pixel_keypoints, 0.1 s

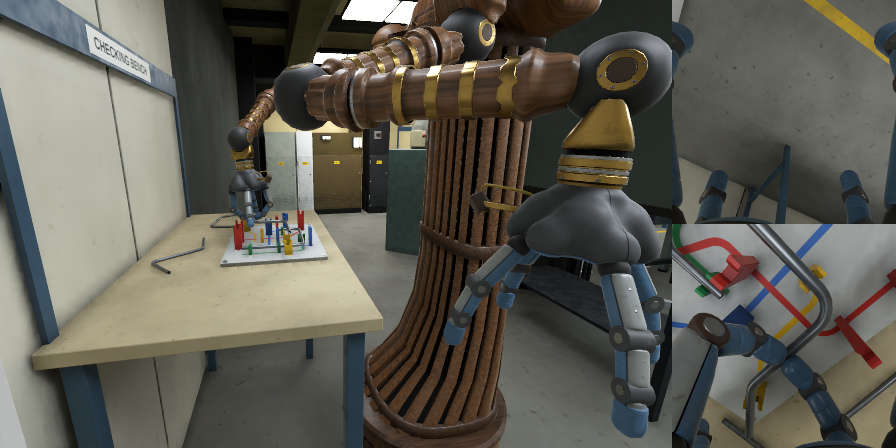R -292 -14 1161, 12 97 21, -98 15 -15, 2, tips 0 -11 161, 140 0 162, 0 11 161, -141 0 162. L 248 135 376, -8 97 22, 4 -21 98, 195, tips 0 110 179, 110 0 179, 0 -110 179, -110 0 179. Base. Camera 344, 0 -97 -24

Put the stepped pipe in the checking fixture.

R411445501420494500417495501t500514488i500500500m500478481r500500500 L735523500668610500788779500 B500500500
